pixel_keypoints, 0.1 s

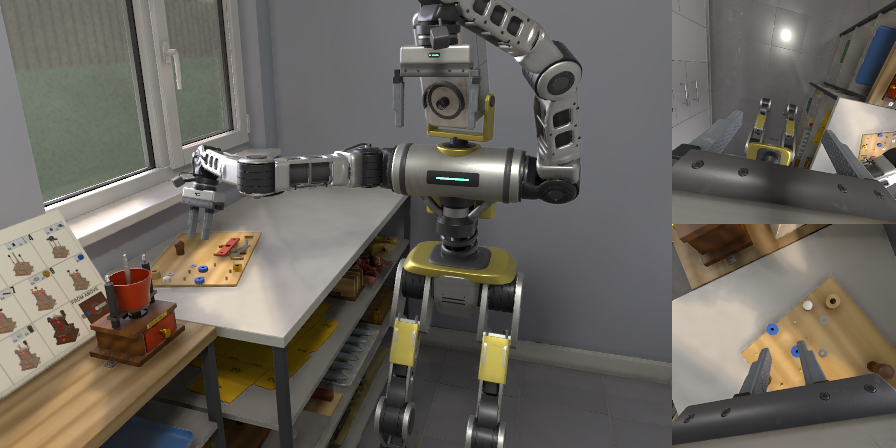R -371 27 1443, -14 99 3, -87 -14 48, 37. L 166 -173 899, 3 94 33, -93 -10 35, 110. Base. Camera 624, -3 -94 -33

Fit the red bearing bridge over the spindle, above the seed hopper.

R376450538379515539363511535 L600233500 B500500500
